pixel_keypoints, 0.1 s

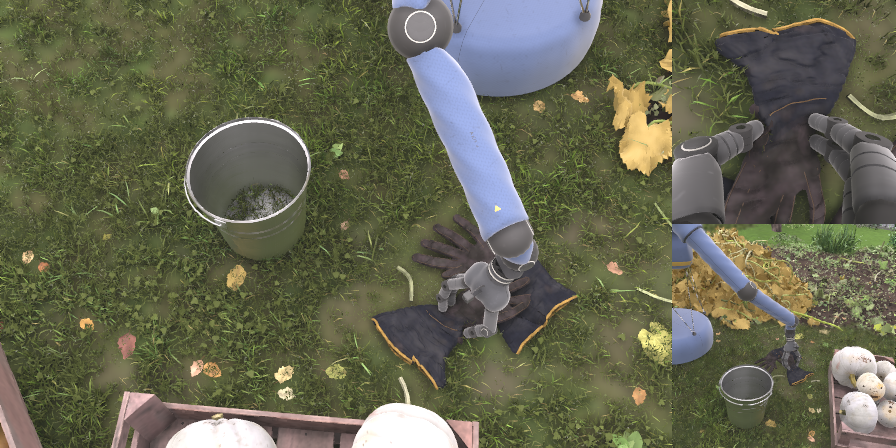R 282 212 1755, -33 59 73, -53 -76 37, 60, tips 0 -39 176, 15 42 178, -15 46 178. Camera 1680, -6 -48 -87

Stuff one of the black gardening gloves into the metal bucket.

R647597502632657503613620501t500502501i500496500m500489500
